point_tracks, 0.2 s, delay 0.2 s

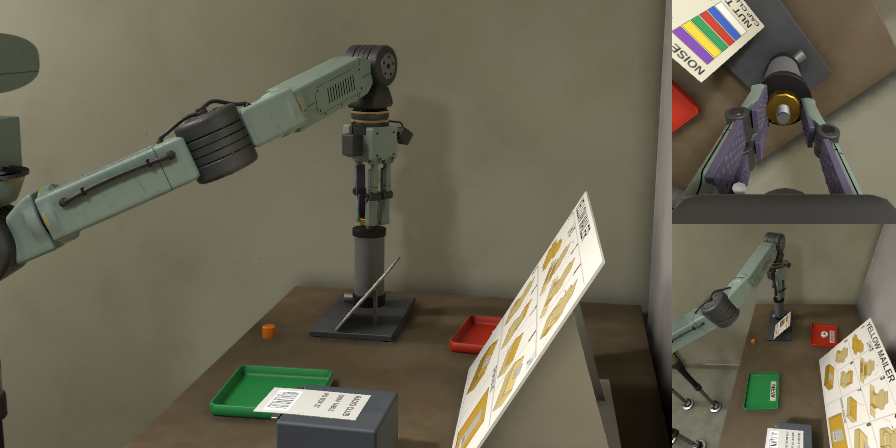R 56 -19 1767, 0 98 19, -59 -16 79, 30. Base. Camera 1313, 0 -98 -19
0: (368.8, 140.7, 1.744)
1: (377.5, 213.9, 1.748)
2: (359.5, 209.5, 1.787)
base: (0.000, 0.000, 0.000)

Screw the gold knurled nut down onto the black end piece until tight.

0: (368.8, 140.9, 1.743)
1: (365.7, 214.0, 1.747)
2: (371.5, 209.7, 1.786)
